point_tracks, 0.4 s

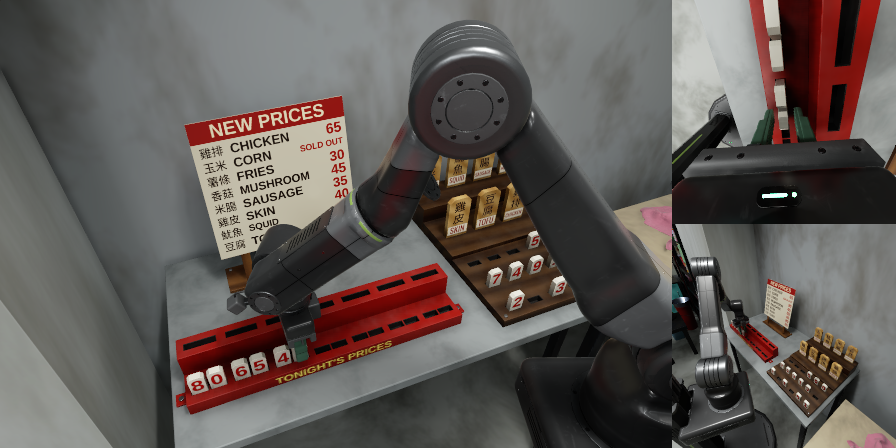R -68 224 798, 5 79 61, -33 -56 76, 28. Base. Camera 685, -5 -79 -61
0: (290.2, 300.8, 0.724)
1: (301.4, 356.1, 0.779)
2: (294.4, 335.6, 0.816)
base: (0.000, 0.000, 0.000)

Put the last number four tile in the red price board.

0: (297.2, 278.0, 0.701)
1: (308.3, 336.7, 0.756)
2: (300.7, 316.5, 0.792)
